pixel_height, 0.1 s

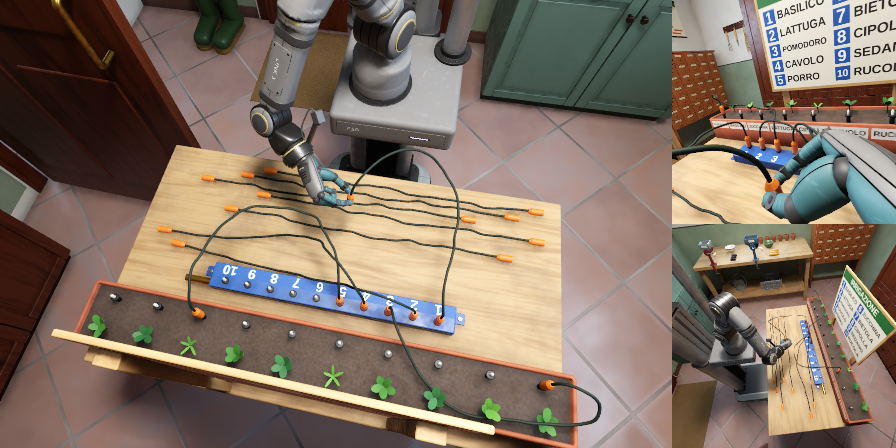R -8 746 398, 81 57 -11, -13 0 -99, 4, tips 13 27 104, 13 49 105, 6 38 53. Base. Camera 892, -4 91 42, 100 4 0

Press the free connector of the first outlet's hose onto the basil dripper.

R374211167500505500496t501513496i502487495m500500500 B500500500
